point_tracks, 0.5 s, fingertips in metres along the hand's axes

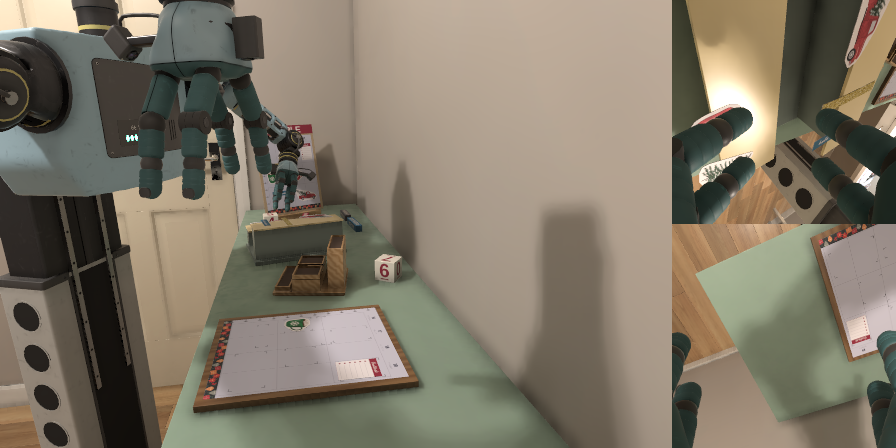R -109 -49 373, 3 97 26, 24 -26 94, 112, tips 19 -66 131, 19 66 131, -19 66 131, -19 -66 131. L -156 -66 1218, -4 88 -47, 31 -43 -85, 38, tips 18 27 131, 19 -27 131, -19 -28 131, -19 27 131. Base. Camera 367, -3 -97 -26
0: (199.1, 25.0, 0.342)
1: (170.1, 180.6, 0.311)
2: (246.8, 160.6, 0.435)
3 thumb: (0.019, -0.066, 0.131)
4 index: (0.019, 0.066, 0.131)
5 middle: (-0.019, 0.066, 0.131)
6 ring: (-0.019, -0.066, 0.131)
10: (286.3, 167.6, 1.274)
11: (284.6, 196.1, 1.194)
12: (280.6, 205.4, 1.243)
13 thumb: (0.018, 0.027, 0.131)
14 index: (0.019, -0.027, 0.131)
15 middle: (-0.019, -0.028, 0.131)
16 ring: (-0.019, 0.027, 0.131)
base: (0.000, 0.000, 0.000)

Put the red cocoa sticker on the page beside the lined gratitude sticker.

0: (199.7, 25.0, 0.343)
1: (170.8, 180.1, 0.312)
2: (247.2, 160.4, 0.435)
10: (278.1, 182.7, 1.355)
11: (271.3, 206.2, 1.263)
12: (270.1, 216.8, 1.310)
13 thumb: (0.019, 0.027, 0.131)
